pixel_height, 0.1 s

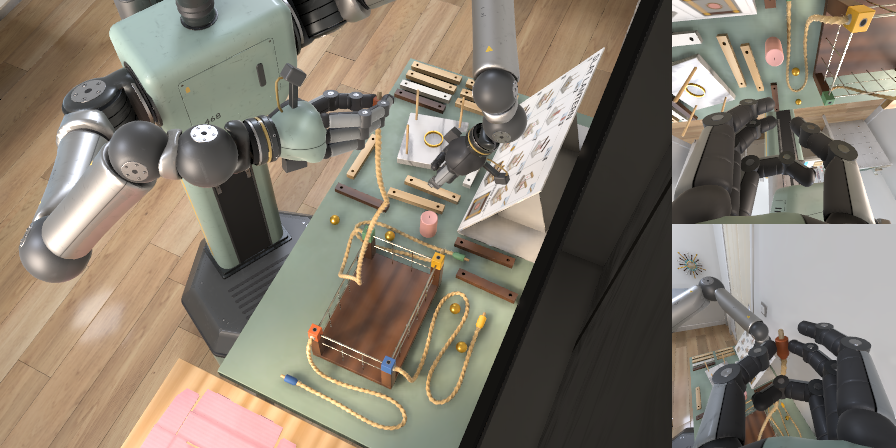R 4 738 634, 87 20 45, 49 -25 -84, 11, tips 0 -17 147, 23 24 147, 0 12 147, -23 -21 97. L 138 1215 856, -43 89 14, -55 -14 -82, 15, tips 0 16 145, 23 -19 146, 0 -16 147, -23 22 98. Base. Camera 1442, -5 85 52, 100 6 0

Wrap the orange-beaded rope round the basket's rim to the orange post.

R400077761507520496489t500504499i500500500m500493497r500500500 L438175228500500500501t500500500i500500500m500500500r500500501 B500500500
